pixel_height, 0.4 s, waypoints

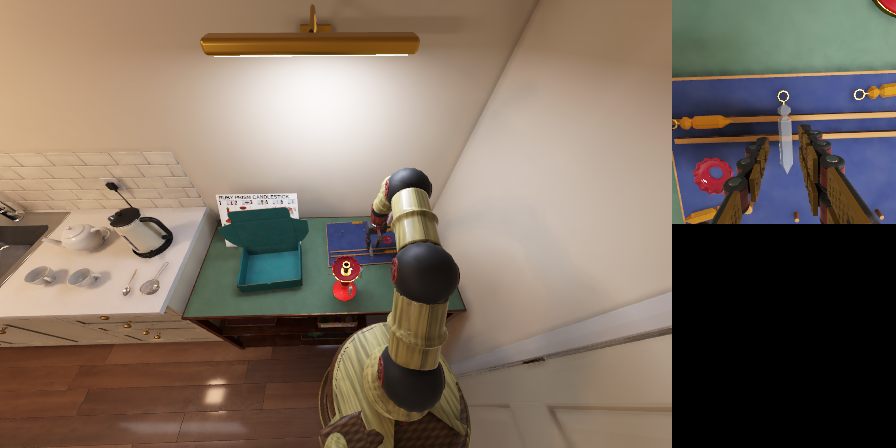R 195 996 659, 0 100 0, -100 0 -9, 33. Base. Camera 1080, 0 78 62, 100 0 0

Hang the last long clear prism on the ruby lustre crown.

R370248040500501500500 B500500500
